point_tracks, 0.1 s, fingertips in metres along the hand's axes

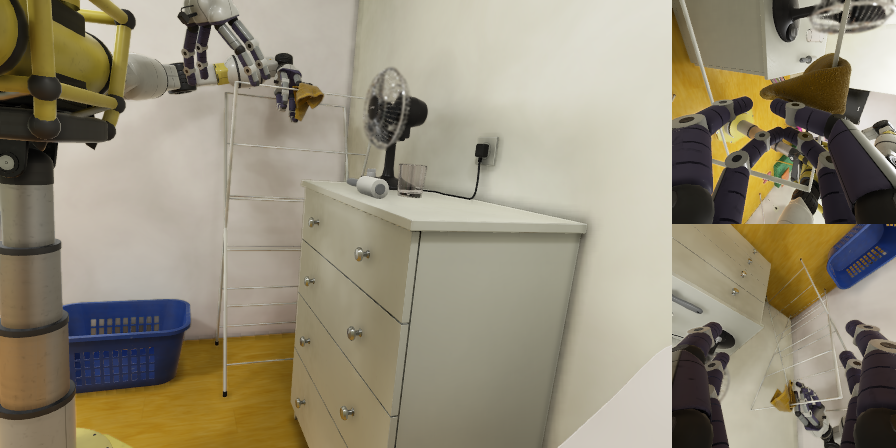R -326 -444 1262, 13 81 57, -90 -14 42, 202, tips 29 -117 235, 29 116 235, -29 116 235, -29 -116 235. L -184 -494 1731, 17 72 -67, 26 -69 -68, 29, tips 30 -10 224, 29 -65 235, -29 -9 236, -29 9 236. Camera 1067, 8 -98 -17
0: (214.4, 31.7, 1.194)
1: (256.7, 74.5, 1.216)
2: (198.0, 74.6, 1.308)
3 thumb: (0.029, -0.117, 0.235)
4 index: (0.029, 0.116, 0.235)
5 middle: (-0.029, 0.116, 0.235)
6 ring: (-0.029, -0.116, 0.235)
10: (287.5, 87.9, 1.811)
11: (291.3, 97.3, 1.714)
12: (289.1, 107.9, 1.747)
13 thumb: (0.030, -0.010, 0.224)
14 index: (0.029, -0.065, 0.235)
15 middle: (-0.029, -0.009, 0.236)
16 ring: (-0.029, 0.009, 0.236)

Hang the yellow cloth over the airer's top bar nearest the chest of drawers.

13 thumb: (0.029, -0.010, 0.224)
14 index: (0.029, -0.065, 0.234)
15 middle: (-0.029, 0.027, 0.217)
16 ring: (-0.029, -0.028, 0.216)
